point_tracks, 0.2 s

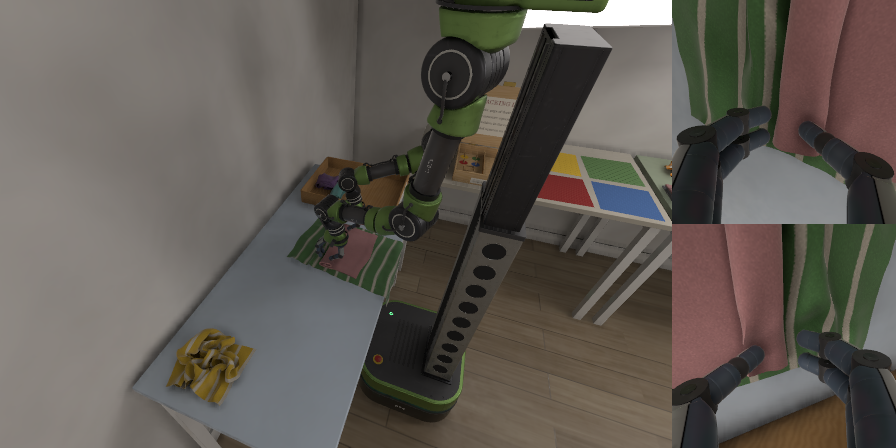R 35 3 1395, -32 62 71, -88 -48 2, 29, tips 0 -27 145, 12 20 146, -12 20 146. L -37 120 1262, -32 62 71, 88 48 -2, 25, tips 0 22 145, 12 -20 147, -12 -20 147. Base. Camera 1760, 0 -75 -66
0: (353.2, 205.3, 1.309)
1: (348.1, 226.3, 1.394)
2: (338.1, 220.8, 1.395)
3: (0.000, -0.027, 0.145)
4: (0.012, 0.020, 0.146)
5: (-0.012, 0.020, 0.146)
10: (335.6, 235.4, 1.177)
11: (330.7, 256.4, 1.262)
12: (320.6, 250.9, 1.263)
13: (0.000, 0.022, 0.145)
14: (0.012, -0.020, 0.147)
15: (-0.012, -0.020, 0.147)
base: (0.000, 0.000, 0.000)

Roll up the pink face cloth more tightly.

0: (350.5, 204.4, 1.312)
1: (346.9, 226.1, 1.395)
2: (337.0, 221.1, 1.398)
3: (0.000, -0.025, 0.146)
5: (-0.012, 0.019, 0.146)
10: (332.8, 234.4, 1.179)
11: (329.9, 256.2, 1.262)
12: (319.4, 250.9, 1.265)
13: (0.000, 0.022, 0.146)
